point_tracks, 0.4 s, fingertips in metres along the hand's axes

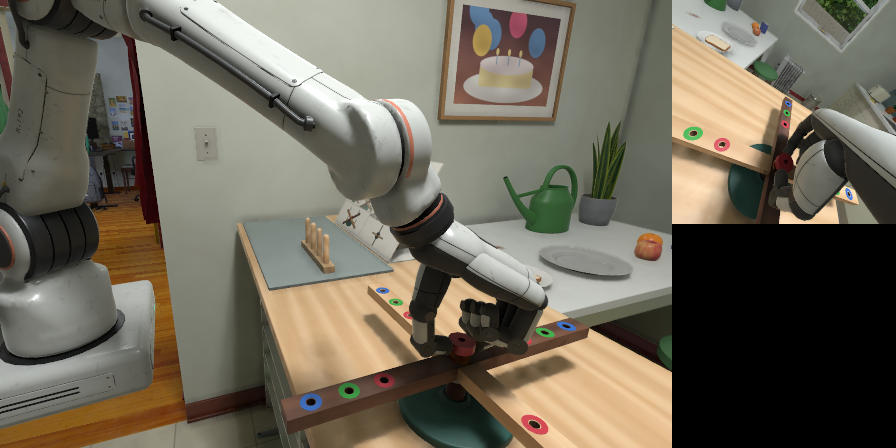R 160 165 442, -1 96 29, 98 -4 18, 13, tips 24 42 154, 25 90 157, 9 61 94, -14 58 84, -30 58 76. Base. Camera 367, 1 -96 -28
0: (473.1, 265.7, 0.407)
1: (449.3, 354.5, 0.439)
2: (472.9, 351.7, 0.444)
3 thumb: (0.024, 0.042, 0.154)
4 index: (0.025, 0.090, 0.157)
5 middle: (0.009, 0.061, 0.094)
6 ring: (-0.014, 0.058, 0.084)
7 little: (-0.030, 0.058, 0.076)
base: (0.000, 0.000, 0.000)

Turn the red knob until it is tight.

0: (471.8, 264.6, 0.408)
1: (451.9, 351.6, 0.443)
2: (468.2, 353.1, 0.440)
3 thumb: (0.025, 0.048, 0.152)
4 index: (0.026, 0.084, 0.154)
5 middle: (0.009, 0.062, 0.090)
6 ring: (-0.015, 0.059, 0.080)
7 little: (-0.030, 0.059, 0.073)
